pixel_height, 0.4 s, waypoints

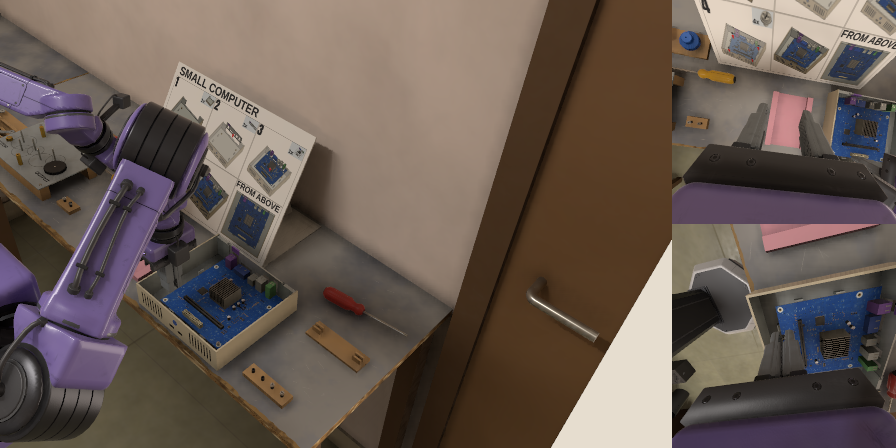R -235 890 830, 1 100 -1, 66 0 75, 6. L -336 790 1017, 33 87 38, 76 0 -65, 46. Base. Camera 974, 5 66 75, 100 -8 0

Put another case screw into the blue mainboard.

R166286055501500500494 L133174184 B500500500
